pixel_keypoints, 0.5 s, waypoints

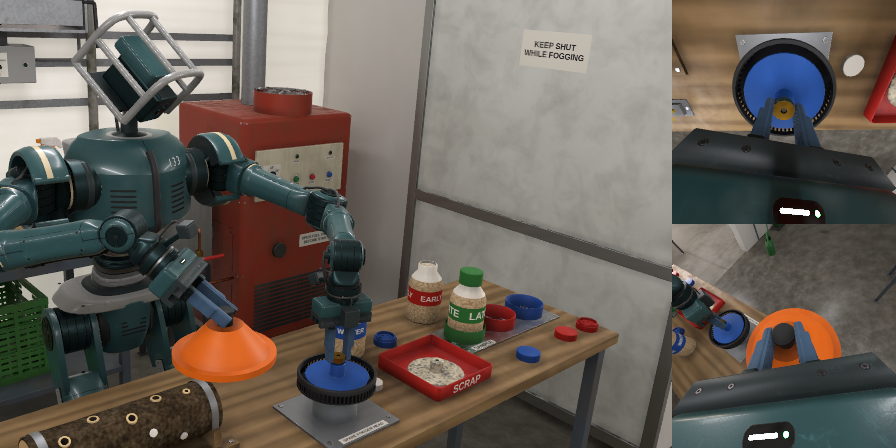R -178 146 1140, 76 64 10, -11 28 -95, 28. L 4 259 1403, -7 95 29, 89 -7 44, 27. Base. Camera 797, 6 -95 -30

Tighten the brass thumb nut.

R332562499391629488389637512 L506609500515690501489696498 B500500500
